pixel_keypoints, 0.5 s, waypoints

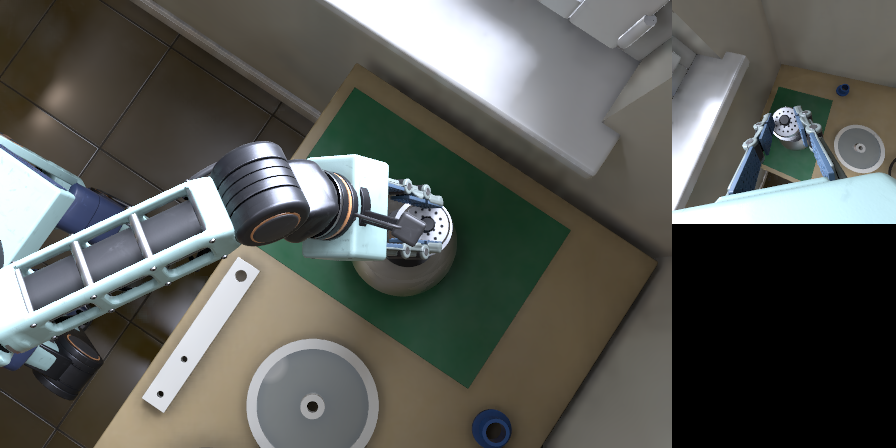R 95 -1 959, 57 9 82, -3 100 -8, 37. Base. Camera 1345, 1 -8 -100

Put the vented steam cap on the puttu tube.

R510470428576438436574539435
